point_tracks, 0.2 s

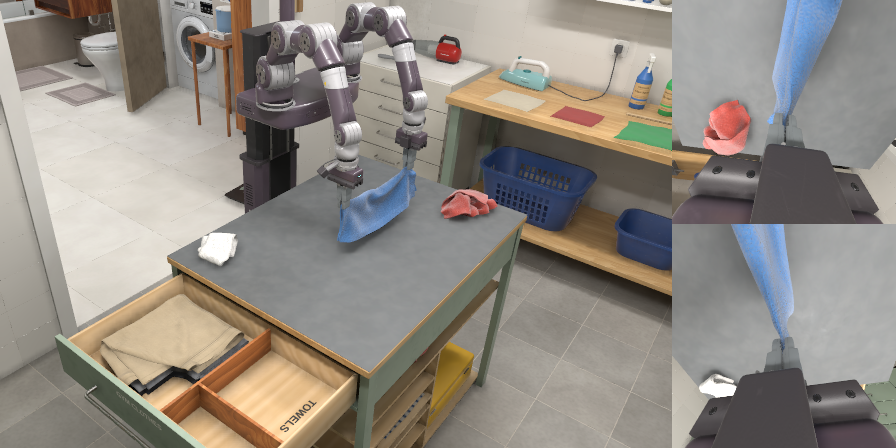R 23 -61 1787, -5 85 53, 79 35 -50, 5. L 245 -200 2028, -3 85 52, -78 -35 52, 6. Base. Camera 1911, 4 -85 -52
0: (344.8, 166.2, 1.724)
1: (339.3, 201.0, 1.793)
2: (346.0, 203.8, 1.781)
10: (411.0, 130.7, 1.965)
11: (404.2, 162.6, 2.035)
12: (410.8, 164.9, 2.021)
base: (0.000, 0.000, 0.000)

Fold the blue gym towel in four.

0: (344.8, 166.3, 1.724)
1: (339.1, 201.0, 1.794)
2: (346.2, 203.9, 1.781)
10: (411.0, 130.6, 1.965)
11: (404.1, 162.5, 2.035)
12: (410.9, 164.9, 2.021)
